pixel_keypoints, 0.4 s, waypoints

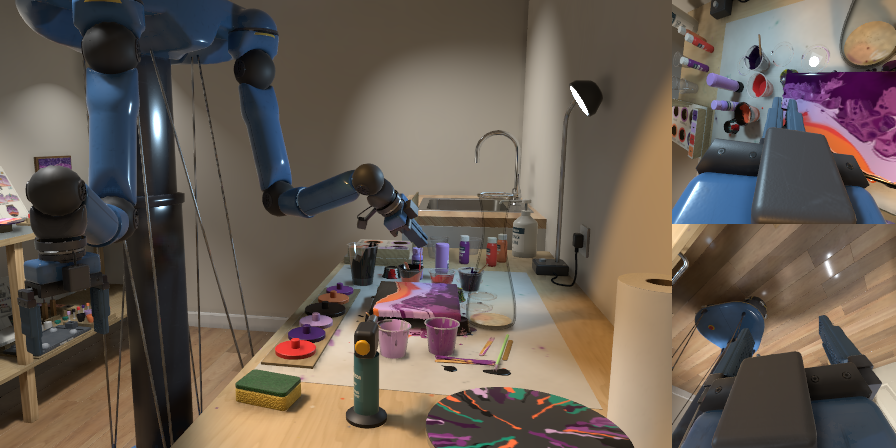R -412 171 827, 1 99 15, -58 13 -80, 94. L 214 40 1356, 62 65 43, -18 66 -73, 9. Base. Camera 426, -1 -99 -15

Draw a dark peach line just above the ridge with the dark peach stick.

R228550500 L535503445565549459565538453 B500500500
